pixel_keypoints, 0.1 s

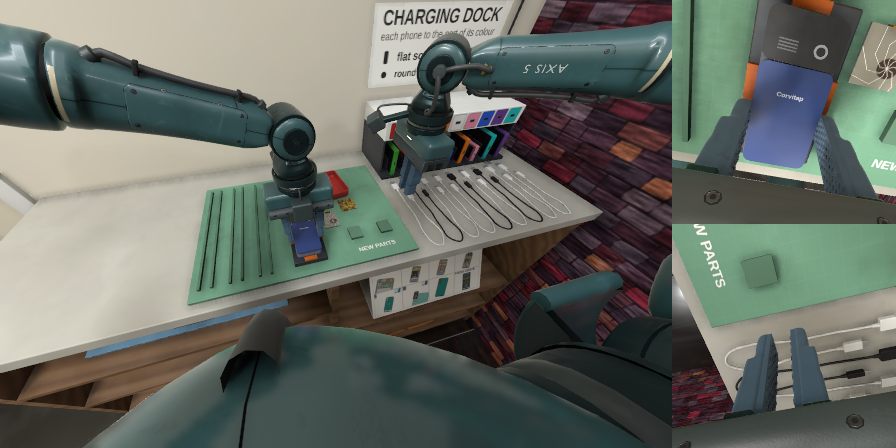R 147 -79 462, 0 67 74, -27 -72 64, 12. L -62 17 457, 1 68 73, 96 -21 18, 49. Base. Head -15 47. Camera 395, 0 -68 -74

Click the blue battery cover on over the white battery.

R587356502 L460441503483507500455517504 B500500500
